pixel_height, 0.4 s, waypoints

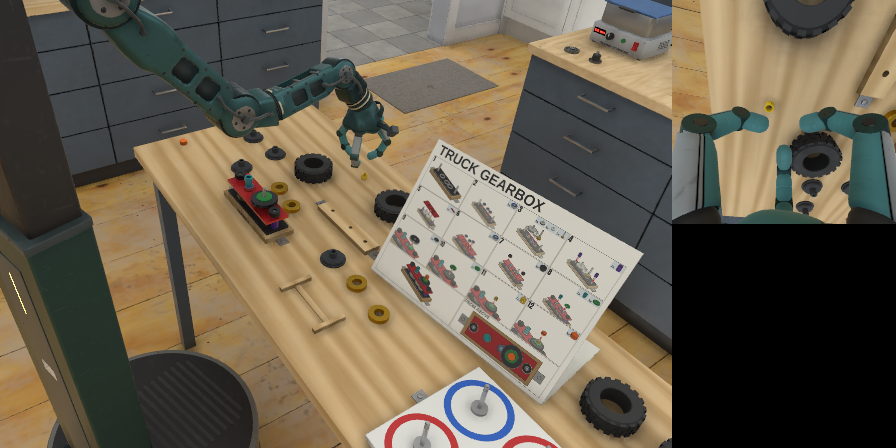R 98 771 1214, -1 100 -1, -97 -1 -26, 39, tips 0 -28 137, 24 14 137, -24 14 137. Base. Camera 836, 3 63 78, 100 -5 0

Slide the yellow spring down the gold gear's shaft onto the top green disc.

R364162048501496499499t500500500i500500500m500500500 B500500500
